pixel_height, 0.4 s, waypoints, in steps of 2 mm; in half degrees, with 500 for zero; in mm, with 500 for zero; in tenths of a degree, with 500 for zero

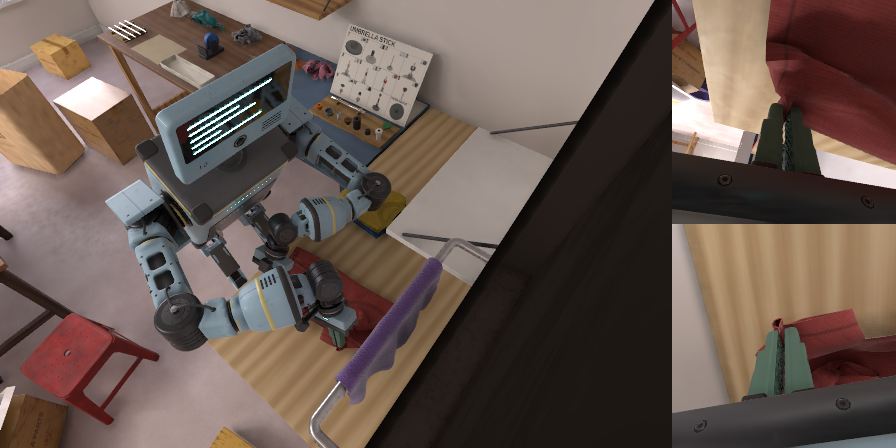R -29 937 307, 12 93 -34, -79 30 53, 4. L -253 1016 497, -34 82 -46, 83 4 -55, 5. Base. Camera 1854, -3 81 58, 100 4 0

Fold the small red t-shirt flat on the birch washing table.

R338339459500500500502 L264286419500500500501 B500500500
